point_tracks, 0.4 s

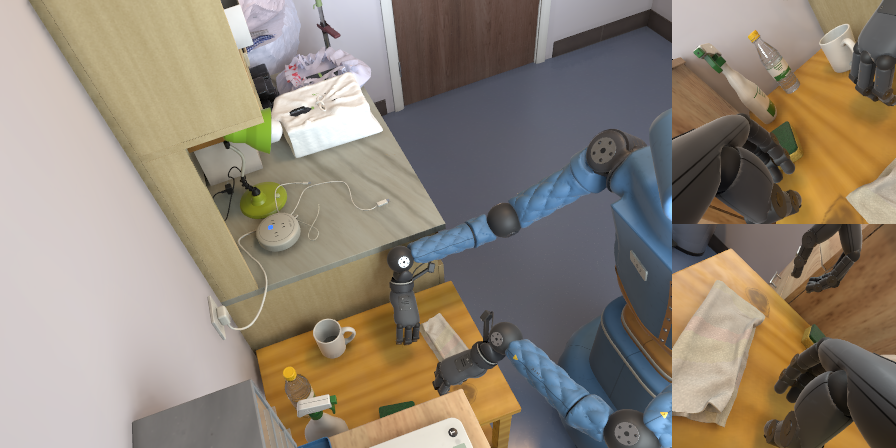R 202 301 1536, 2 68 73, 10 73 -68, 30, tips 17 23 123, 26 70 124, 6 70 125, -15 71 121. L 288 392 1359, 9 67 74, 98 -21 6, 19, tips 17 -29 123, 25 -64 125, 6 -65 124, -14 -64 121. Camera 1914, -19 -65 -74
0: (410.6, 305.7, 1.448)
1: (405.3, 322.5, 1.553)
2: (408.6, 337.8, 1.519)
3: (0.017, 0.023, 0.123)
4: (0.026, 0.070, 0.124)
5: (0.006, 0.070, 0.125)
6: (-0.015, 0.071, 0.121)
10: (454.4, 357.2, 1.270)
11: (458.6, 378.9, 1.360)
12: (443.7, 382.4, 1.358)
13: (0.017, -0.029, 0.123)
14: (0.025, -0.064, 0.125)
15: (0.006, -0.065, 0.124)
16: (-0.014, -0.064, 0.121)

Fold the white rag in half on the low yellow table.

0: (412.4, 305.4, 1.451)
1: (405.3, 323.7, 1.554)
2: (410.3, 338.5, 1.519)
3: (0.017, 0.024, 0.123)
4: (0.025, 0.070, 0.124)
10: (454.4, 357.3, 1.270)
11: (458.6, 378.9, 1.360)
12: (443.7, 382.5, 1.358)
15: (0.006, -0.065, 0.125)
